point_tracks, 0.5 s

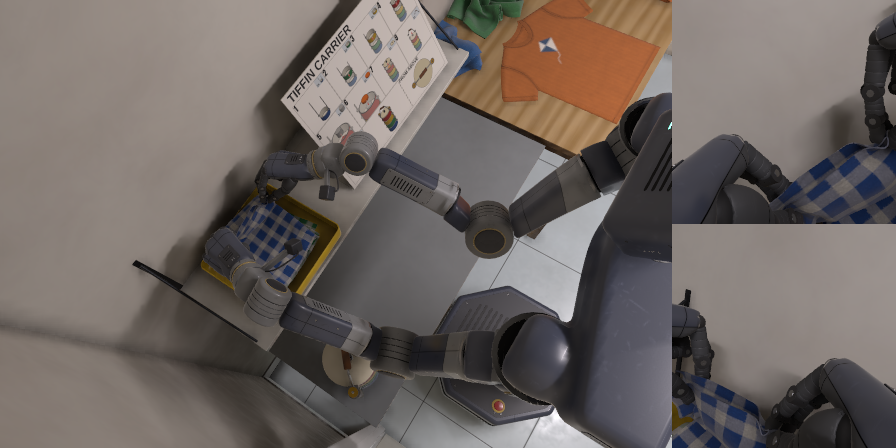R -148 -60 1085, -44 56 70, -88 -44 -20, 0, tips 16 40 125, 24 51 125, 7 51 126, -10 43 56, -22 42 51. L -219 37 1069, -13 -5 99, 73 68 13, 0, tips 16 -38 126, 24 -50 126, 9 -51 127, -10 -43 56, -22 -41 51. Base. Camera 1484, -13 -34 -93
0: (286.9, 159.2, 1.000)
1: (270.5, 197.3, 1.087)
2: (262.1, 193.1, 1.083)
3: (0.016, 0.040, 0.125)
4: (0.024, 0.051, 0.125)
5: (0.007, 0.051, 0.126)
6: (-0.010, 0.043, 0.056)
7: (-0.022, 0.042, 0.051)
10: (227.6, 245.9, 0.950)
11: (235.8, 243.5, 1.071)
12: (228.7, 237.2, 1.068)
13: (0.016, -0.038, 0.126)
14: (0.024, -0.050, 0.126)
15: (0.009, -0.051, 0.127)
16: (-0.010, -0.043, 0.056)
17: (-0.022, -0.041, 0.051)
base: (0.000, 0.000, 0.000)

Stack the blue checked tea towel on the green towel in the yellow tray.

0: (293.5, 164.3, 0.998)
1: (279.6, 203.3, 1.086)
2: (271.2, 199.4, 1.083)
3: (0.018, 0.063, 0.116)
4: (0.021, 0.041, 0.122)
5: (0.005, 0.040, 0.121)
6: (-0.010, 0.044, 0.056)
7: (-0.021, 0.042, 0.051)
10: (234.2, 250.2, 0.949)
11: (244.3, 249.6, 1.069)
12: (237.2, 243.3, 1.068)
13: (0.017, -0.064, 0.116)
14: (0.021, -0.039, 0.121)
15: (0.005, -0.038, 0.120)
17: (-0.021, -0.041, 0.051)
